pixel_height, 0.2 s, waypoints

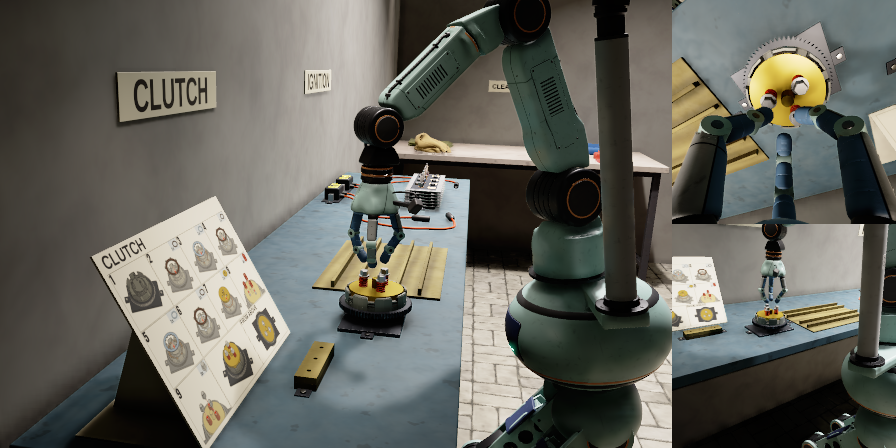R 83 360 1215, 1 100 0, -94 1 -35, 27, tips 0 -21 147, 19 11 147, -18 11 147. Base. Camera 476, 1 24 97, 100 -3 0

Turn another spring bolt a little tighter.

R370256116500482500500t500500500i500500500m500501500
